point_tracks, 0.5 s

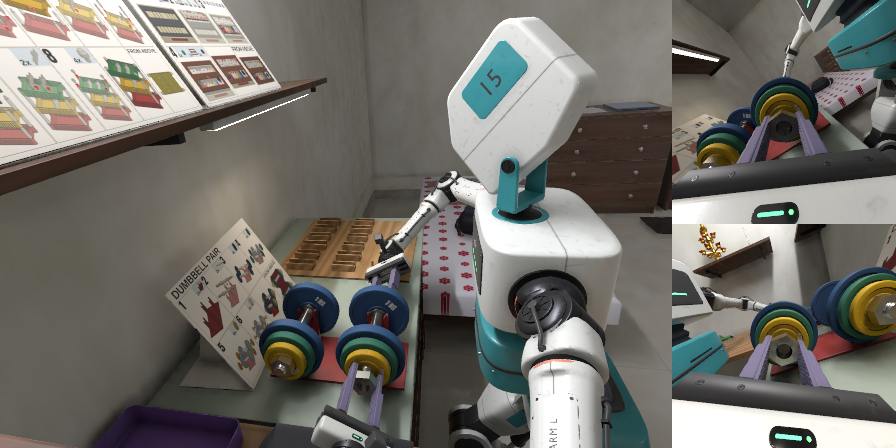R 121 196 1026, -23 41 -88, -80 43 41, 44. L 59 307 781, 22 -40 89, 90 43 -3, 44. Base. Camera 695, -10 -91 -40
0: (386.0, 273.3, 1.132)
1: (391.5, 292.7, 1.013)
2: (370.7, 301.4, 1.039)
10: (353.9, 428.1, 0.674)
11: (379.0, 383.1, 0.780)
12: (350.1, 368.9, 0.781)
base: (0.000, 0.000, 0.000)

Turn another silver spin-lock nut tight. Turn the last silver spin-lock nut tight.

0: (385.9, 272.7, 1.134)
1: (395.4, 296.9, 1.018)
2: (366.6, 295.8, 1.037)
10: (353.8, 428.5, 0.672)
11: (383.7, 378.4, 0.770)
12: (345.6, 374.3, 0.788)
